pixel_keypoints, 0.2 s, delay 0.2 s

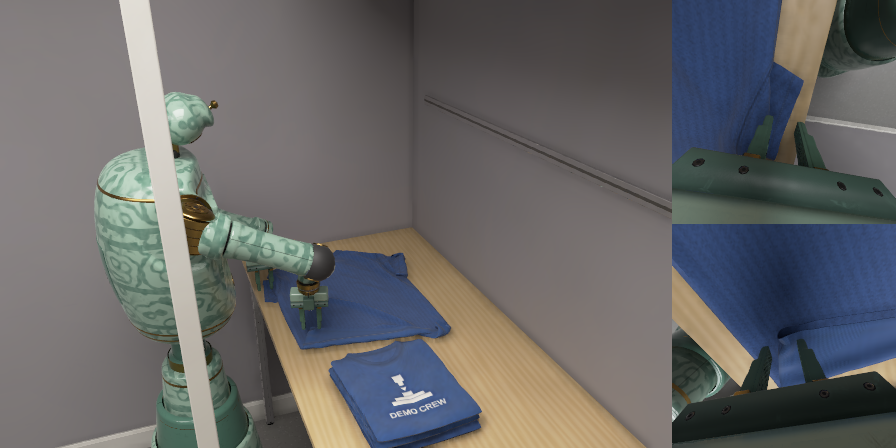R -74 304 1874, 5 91 40, 100 -4 -2, 36. L -241 211 2108, 4 92 40, -97 13 -20, 31. Base. Camera 1072, -4 -91 -41

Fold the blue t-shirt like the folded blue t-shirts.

R472599501465650501484649501 L426546500421594500436591500 B500500500
